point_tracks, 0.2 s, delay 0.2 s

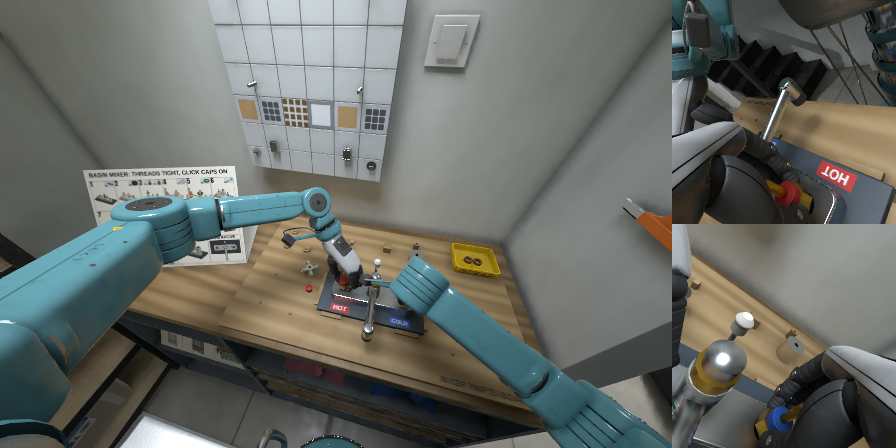R 169 174 552, -1 74 67, 53 -57 63, 17, tips 15 30 124, 24 62 125, 6 62 125. L 20 149 579, 0 74 67, -79 -42 46, 17, tips 16 -31 124, 24 -63 125, 7 -63 125. Base. Camera 578, 0 -74 -67
0: (415.7, 263.7, 0.471)
1: (400.9, 299.6, 0.540)
2: (405.9, 288.0, 0.563)
3: (0.015, 0.030, 0.124)
4: (0.024, 0.062, 0.125)
5: (0.006, 0.062, 0.125)
10: (344.1, 250.1, 0.499)
11: (337.2, 276.8, 0.588)
12: (348.8, 284.5, 0.571)
13: (0.016, -0.031, 0.124)
14: (0.024, -0.063, 0.125)
15: (0.007, -0.063, 0.125)
base: (0.000, 0.000, 0.000)

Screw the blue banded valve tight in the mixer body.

0: (415.4, 263.6, 0.471)
1: (403.0, 301.3, 0.537)
2: (404.0, 286.5, 0.566)
3: (0.014, 0.027, 0.124)
4: (0.024, 0.065, 0.125)
5: (0.006, 0.065, 0.125)
10: (344.4, 250.5, 0.499)
11: (335.4, 278.5, 0.585)
12: (350.7, 283.4, 0.574)
13: (0.017, -0.028, 0.124)
14: (0.023, -0.066, 0.125)
15: (0.006, -0.066, 0.125)
